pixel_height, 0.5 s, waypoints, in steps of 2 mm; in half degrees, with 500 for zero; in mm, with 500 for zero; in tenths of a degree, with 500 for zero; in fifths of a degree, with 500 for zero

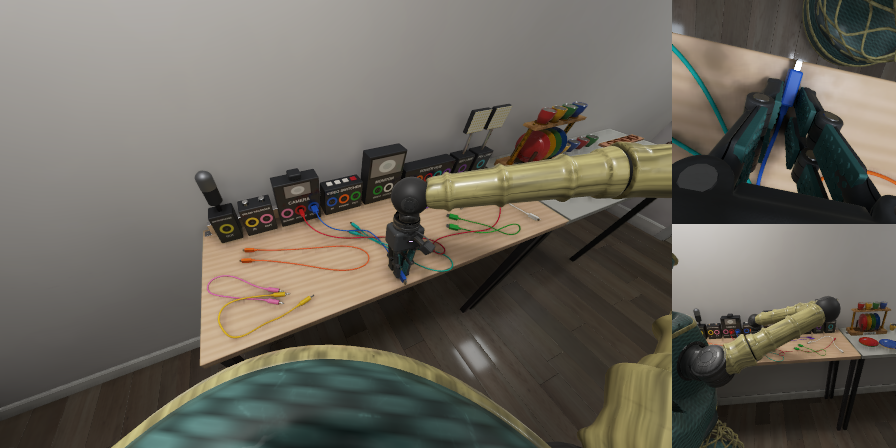R 181 549 363, 5 98 -17, -96 0 -29, 15. Base. Head 5 46. Camera 1415, 0 72 70, 100 0 0

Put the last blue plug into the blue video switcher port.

R398267431500500500485 B500500500
